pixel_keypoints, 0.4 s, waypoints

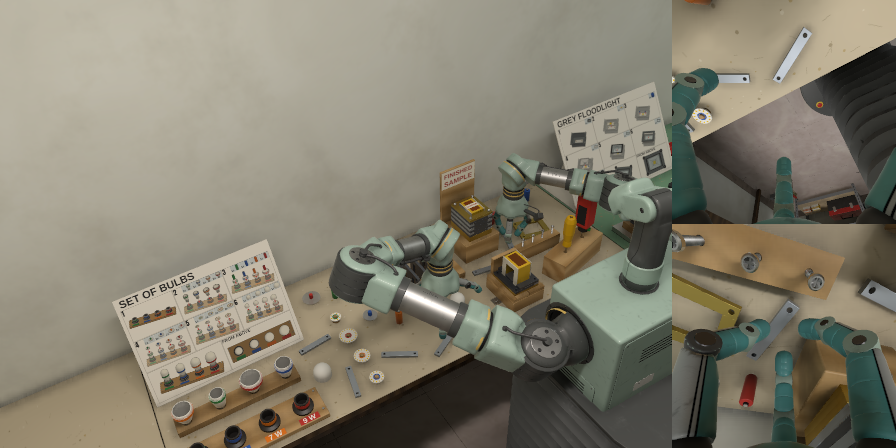R 527 30 1918, 11 77 63, -98 20 -8, 30, tips 0 -23 147, 20 12 147, -20 11 147. L 262 219 1578, 12 77 63, 89 -36 28, 142, tips 0 112 126, 61 -35 147, -62 -36 147. Base. Camera 1344, -12 -77 -63

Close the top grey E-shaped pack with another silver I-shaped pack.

R672481510677525508664528511t500500500i500499499m500500500 L602578499t500500500i500500500m499501500 B500500500
